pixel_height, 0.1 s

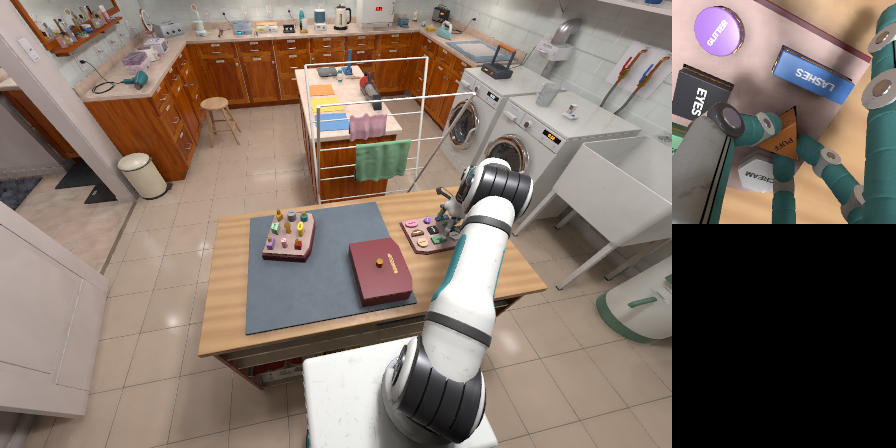R 468 796 687, 1 100 4, 96 0 -26, 18, tips 0 -17 146, 97 -32 142, 9 13 147, -11 15 146, -90 -30 144. Base. Camera 840, 0 76 65, 100 0 0

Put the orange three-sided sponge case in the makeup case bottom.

R449224041501500500485t500513493i503500498m488489491r511491493l501500501 B500500500
